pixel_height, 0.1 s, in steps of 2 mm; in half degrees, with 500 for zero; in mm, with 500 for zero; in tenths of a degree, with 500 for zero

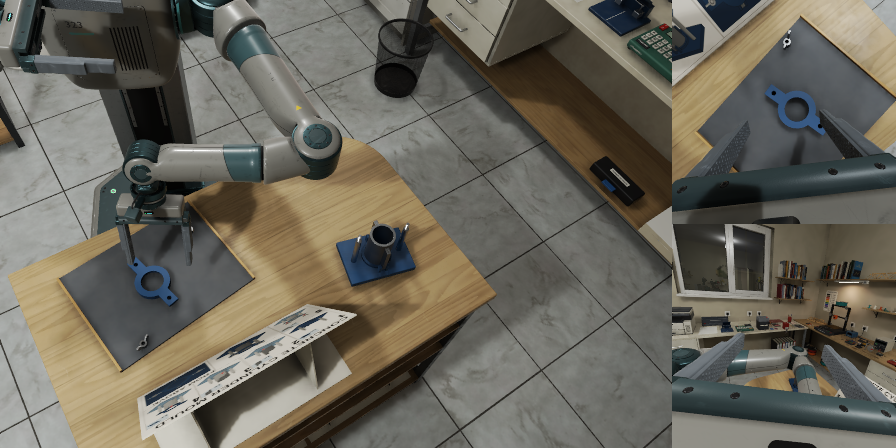R -315 691 768, 99 7 9, 9 6 -99, 128. L -285 1159 587, 1 95 -32, -100 0 -3, 115. Base. Camera 2052, 8 85 51, 100 -10 0

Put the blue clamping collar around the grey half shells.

R111034681500500500500 L148260441500497501500 B500500500
